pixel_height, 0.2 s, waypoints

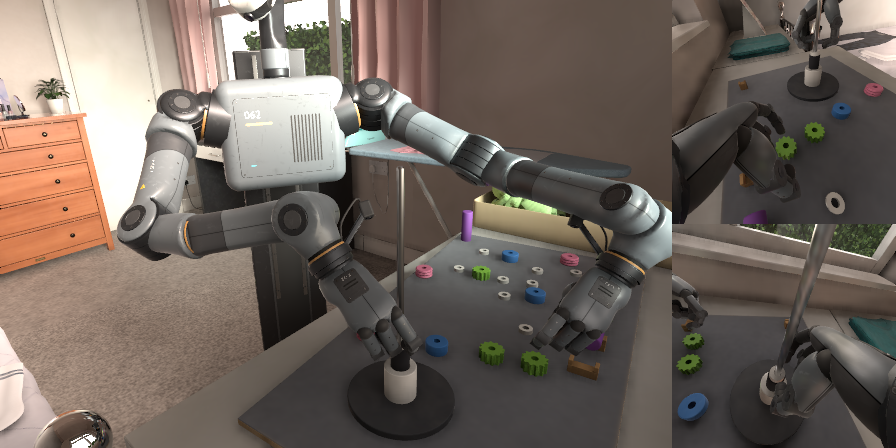R 65 374 522, 34 92 21, 39 6 -92, 17, tips 17 23 108, 26 69 109, 6 44 75, -13 40 66. L 318 425 594, -32 88 35, 60 -10 80, 30, tips 17 -14 108, 27 -78 109, 6 -44 75, -13 -40 67. Base. Camera 489, -2 34 94, 100 5 0

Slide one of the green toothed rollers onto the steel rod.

R380346117500500500501t500500500i500500500m500500500r500500500 L540347047500500500501t500500500i500500500m500500500r500500500 B500500500
